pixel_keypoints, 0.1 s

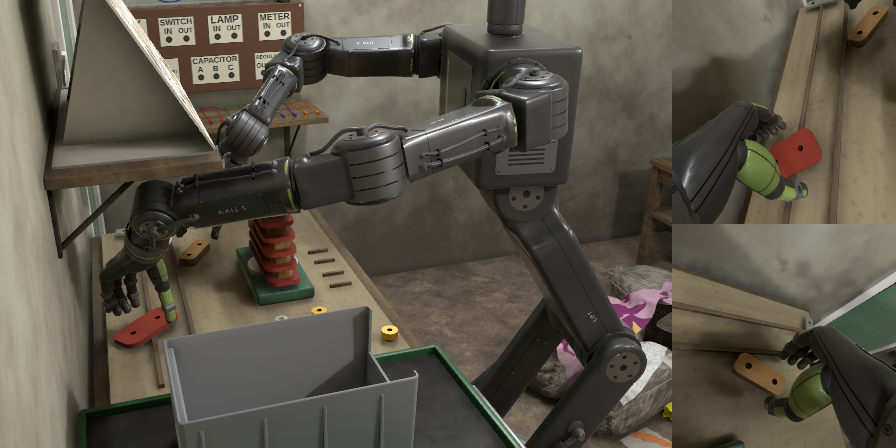R -265 14 1418, 0 92 40, -97 -9 21, 54, tips 15 13 124, 21 81 125, 4 81 125, -13 82 122, -28 84 109. L -291 132 1157, 13 90 43, 79 16 -59, 78, tips 15 0 124, 21 -93 126, 4 -93 125, -13 -94 122, -27 -93 108. Base. Camera 630, -1 -92 -40

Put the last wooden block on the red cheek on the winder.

R356421500381512500342507501t500499500i500500500m500500500r500501500l500500500 L296523500336637499294614501t500500500i500500500m500500500r500501500l500498500 B500500500
